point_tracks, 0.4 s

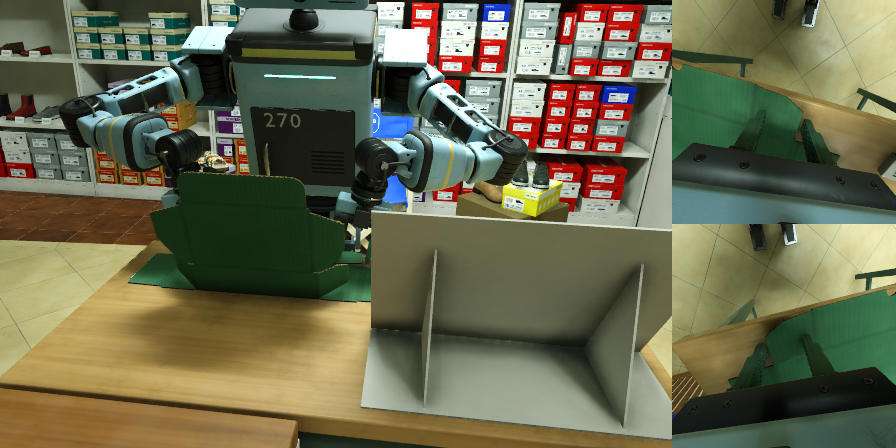R -286 41 1162, 15 93 34, 98 -10 -16, 50. L 38 62 1128, -19 91 38, 97 22 -4, 50. Base. Camera 494, 2 -93 -37
0: (188.7, 189.4, 1.121)
1: (186.8, 243.7, 1.168)
2: (217.4, 240.8, 1.157)
10: (365.0, 199.6, 1.083)
11: (369.3, 256.3, 1.126)
12: (336.7, 248.8, 1.129)
base: (0.000, 0.000, 0.000)

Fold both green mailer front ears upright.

0: (188.8, 181.3, 1.115)
1: (193.0, 237.0, 1.161)
2: (222.9, 230.8, 1.147)
10: (364.8, 190.9, 1.076)
11: (362.7, 248.1, 1.122)
12: (330.9, 237.6, 1.122)
